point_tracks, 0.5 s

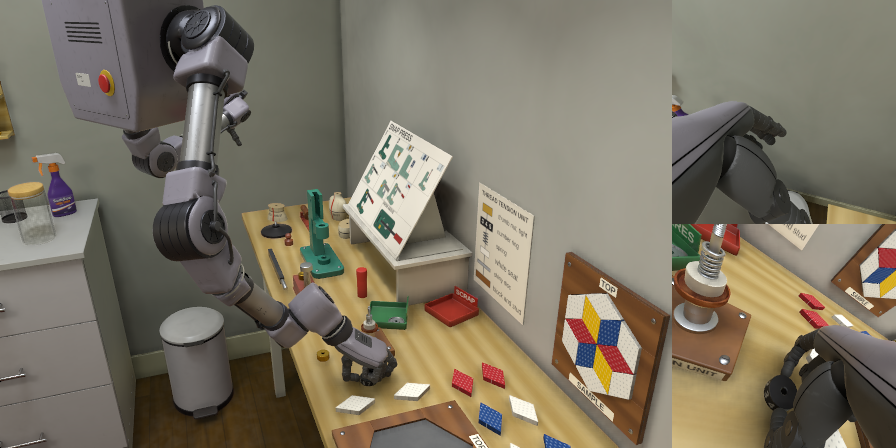R 70 328 1195, 4 92 40, 100 -3 -3, 22, tips 15 21 108, 23 70 110, 5 45 63, -12 43 56, -28 40 51. L -363 -281 1898, 24 71 66, 78 26 -56, 96, tips 15 12 123, 26 -105 124, 5 -106 125, -16 -106 122, -40 -102 103. Camera 779, -4 -92 -40
0: (367.2, 331.8, 1.147)
1: (358.3, 380.4, 1.195)
2: (378.4, 379.9, 1.194)
3: (0.015, 0.021, 0.108)
4: (0.023, 0.070, 0.110)
5: (0.005, 0.045, 0.063)
6: (-0.012, 0.043, 0.056)
7: (-0.028, 0.040, 0.051)
10: (211.5, 107.9, 1.818)
11: (237.4, 141.6, 1.865)
12: (213.8, 135.3, 1.930)
13: (0.015, 0.012, 0.123)
14: (0.026, -0.105, 0.124)
15: (0.005, -0.106, 0.125)
16: (-0.016, -0.106, 0.122)
17: (-0.040, -0.102, 0.103)

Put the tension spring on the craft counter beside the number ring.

0: (367.1, 328.2, 1.144)
1: (357.4, 377.1, 1.192)
2: (379.2, 376.6, 1.191)
3: (0.015, 0.018, 0.108)
4: (0.024, 0.074, 0.110)
5: (0.005, 0.044, 0.071)
6: (-0.012, 0.041, 0.063)
7: (-0.028, 0.039, 0.057)
10: (211.5, 107.8, 1.818)
11: (237.4, 141.5, 1.865)
12: (213.8, 135.2, 1.930)
